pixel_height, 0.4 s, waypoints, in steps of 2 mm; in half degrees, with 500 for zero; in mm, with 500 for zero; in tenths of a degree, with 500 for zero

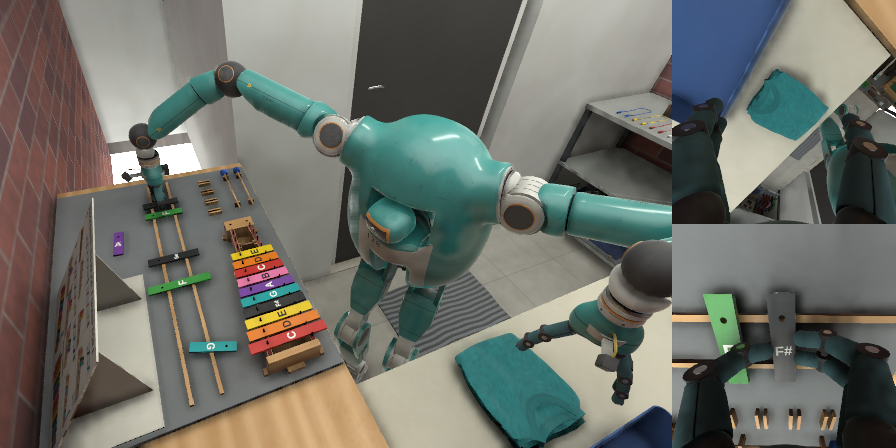R -495 803 992, 0 100 -1, -48 1 88, 19, tips 0 -19 130, 12 17 130, -12 17 130. L 427 566 339, 0 100 0, -85 0 53, 126, tips 0 75 145, 12 -74 147, -12 -74 147. Base. Camera 1646, 5 65 76, 100 -8 0

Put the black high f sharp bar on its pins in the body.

R158188452500501500486t500506497i500495499m500495499 L569366540500500500500 B500500500
